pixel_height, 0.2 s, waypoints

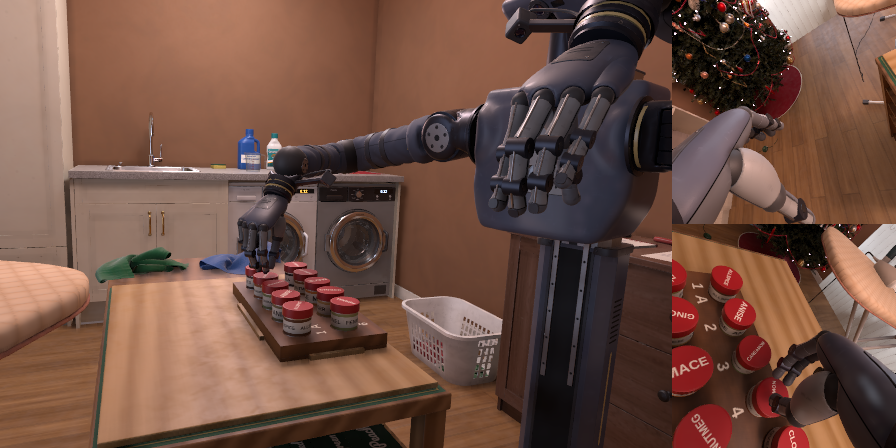R -126 232 929, 0 100 0, -44 0 -90, 16, tips 15 31 124, 24 63 125, 6 62 125, -10 40 66, -22 39 60. L 180 33 421, 0 100 0, 76 0 65, 96, tips 15 12 123, 21 -106 124, 4 -106 125, -13 -107 122, -28 -104 102. Base. Camera 334, 1 16 99, 100 -4 0

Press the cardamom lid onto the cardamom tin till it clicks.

R270264107500500500501t500500500i499499500m500501500r500500500l500500500 L543193302500500500500 B500500500
